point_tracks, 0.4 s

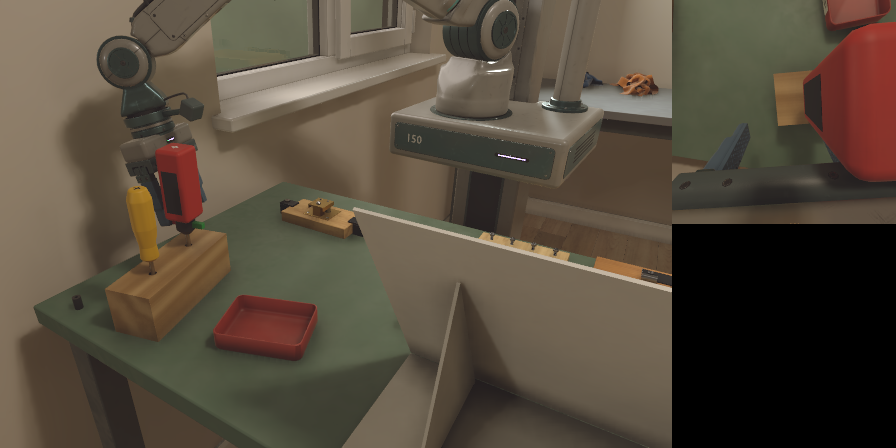R -244 -28 765, 23 90 37, -32 43 -84, 80. Base. Camera 426, -1 -90 -45
0: (153.7, 132.2, 0.721)
1: (199.3, 193.5, 0.807)
2: (162.1, 218.5, 0.723)
base: (0.000, 0.000, 0.000)

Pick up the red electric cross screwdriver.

0: (136.0, 107.0, 0.700)
1: (174.7, 175.2, 0.783)
2: (141.4, 194.0, 0.714)
